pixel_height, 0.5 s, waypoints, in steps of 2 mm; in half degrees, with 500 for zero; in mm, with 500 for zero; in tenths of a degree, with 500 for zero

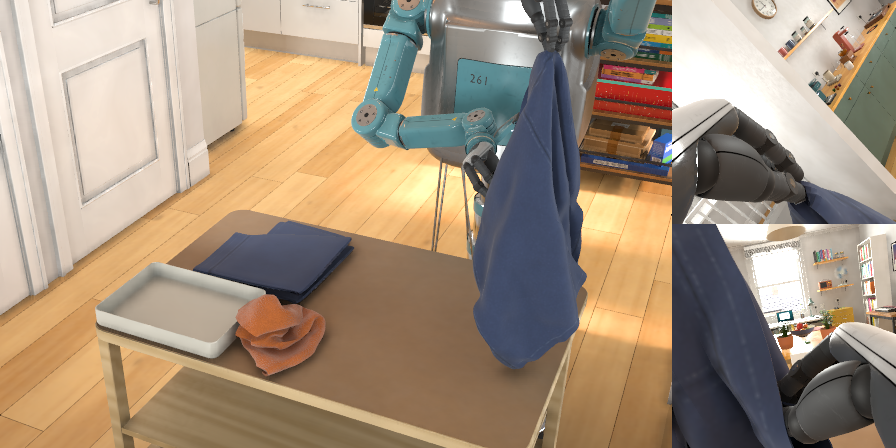R 318 737 1500, 41 49 -77, -74 -32 -59, 0, tips 14 39 125, 21 51 126, 4 51 125. L 362 421 1432, 18 90 -39, -38 43 82, 0, tips 14 -44 125, 22 -58 126, 4 -54 126. Base. Camera 1829, 0 47 88, 100 0 0

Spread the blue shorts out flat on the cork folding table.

R491187551503500506500t502517494i499489496m500495498 L548043705500506500500t502484494i498509496m501506497 B499500500
